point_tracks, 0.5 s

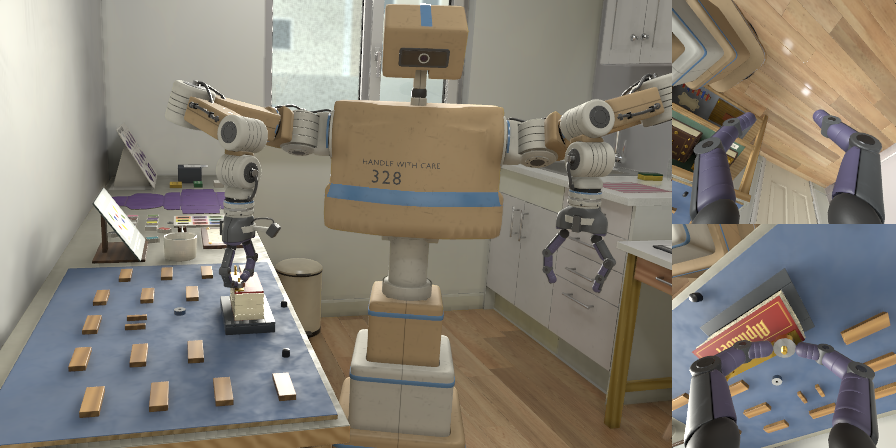R -197 125 1299, -3 97 23, -34 20 -92, 23, tips 0 -20 130, 0 20 131. L 462 109 1237, -3 97 22, 80 16 -58, 68, tips 0 43 146, 0 -42 147. Base. Camera 518, 3 -97 -22
0: (237.9, 227.1, 1.272)
1: (243.2, 281.3, 1.319)
2: (232.9, 287.6, 1.280)
3: (0.000, -0.020, 0.130)
4: (0.000, 0.020, 0.131)
10: (581.0, 219.0, 1.211)
11: (597.1, 284.4, 1.212)
12: (551.0, 274.8, 1.263)
13: (0.000, 0.043, 0.146)
14: (0.000, -0.042, 0.147)
base: (0.000, 0.000, 0.000)

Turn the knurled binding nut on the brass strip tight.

0: (238.1, 225.3, 1.271)
1: (232.1, 279.6, 1.317)
2: (244.6, 286.1, 1.279)
3: (0.000, -0.023, 0.129)
4: (0.000, 0.023, 0.131)
10: (580.9, 218.9, 1.211)
11: (597.1, 284.3, 1.212)
12: (550.9, 274.7, 1.263)
13: (0.000, 0.042, 0.146)
14: (0.000, -0.043, 0.147)
